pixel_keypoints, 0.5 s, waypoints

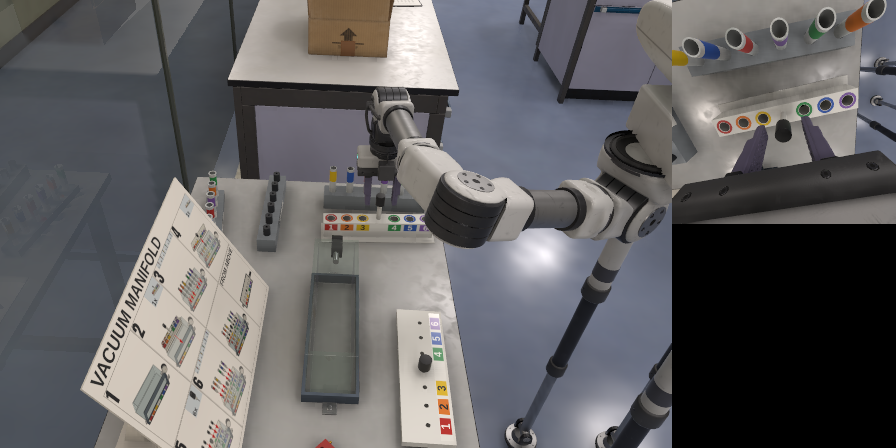R 97 -55 1210, -3 77 64, 100 1 4, 46. Base. Camera 827, 3 -77 -64

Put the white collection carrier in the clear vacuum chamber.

R547396505537465506550466504 B500500500
